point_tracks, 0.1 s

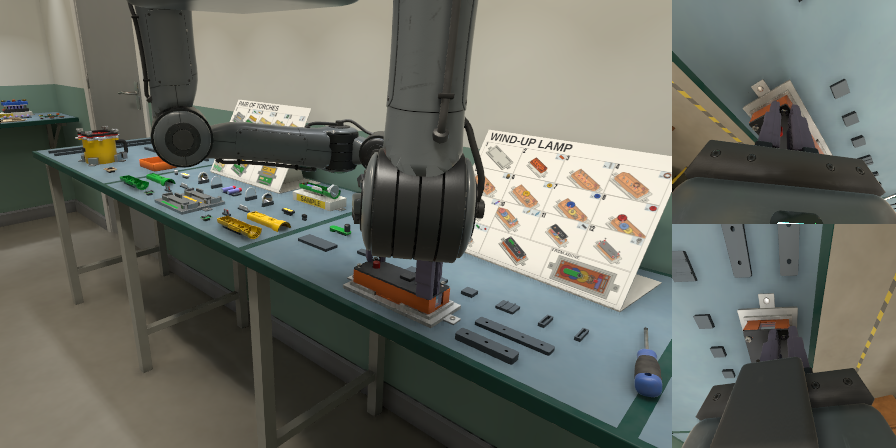R 159 112 838, -1 94 33, -59 26 -76, 15. L 80 61 977, -1 94 33, 100 -2 6, 15. Base. Camera 1245, 0 -94 -34
0: (432.0, 222.2, 0.798)
1: (431.4, 283.9, 0.851)
2: (422.3, 291.3, 0.825)
10: (376.8, 196.0, 0.937)
11: (383.3, 253.0, 0.978)
12: (366.2, 253.3, 0.976)
base: (0.000, 0.000, 0.000)

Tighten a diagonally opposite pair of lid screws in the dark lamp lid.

0: (432.0, 221.5, 0.799)
1: (426.6, 282.3, 0.855)
2: (427.6, 291.4, 0.822)
10: (376.5, 196.1, 0.936)
11: (381.6, 251.3, 0.985)
12: (367.8, 255.0, 0.968)
